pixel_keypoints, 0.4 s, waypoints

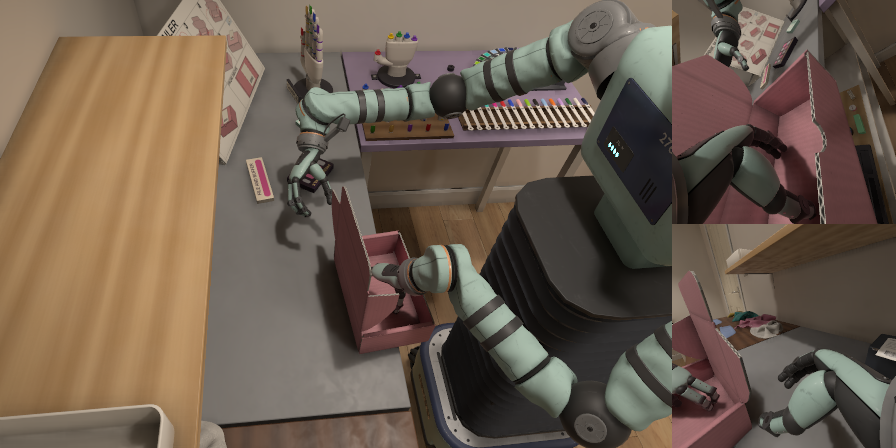R -37 -37 968, 42 90 13, -81 43 -40, 43, tips 13 11 105, 18 67 105, 4 67 105. L 84 144 938, -16 72 67, 78 51 -37, 66, tips 13 0 104, 18 -79 105, 4 -78 105. Base. Camera 837, 5 -63 -77

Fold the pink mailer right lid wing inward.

R455390499494460501467482498t500500500i500500500m500500500 L555555515560635514522596515t500500500i500500500m500501500 B500500500
